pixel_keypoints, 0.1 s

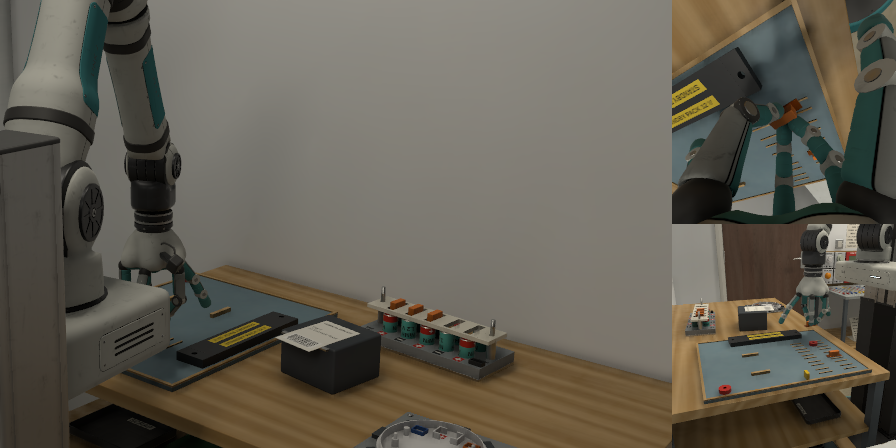R -292 151 1592, -4 97 25, -90 -14 41, 10, tips 0 -14 147, 98 -32 141, 8 11 147, -7 10 147, -99 -32 140. Base. Camera 644, 4 -97 -26

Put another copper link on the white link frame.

R341507498347617500337613497t500504497i500500500m498496498r502496498l501500500 B500500500
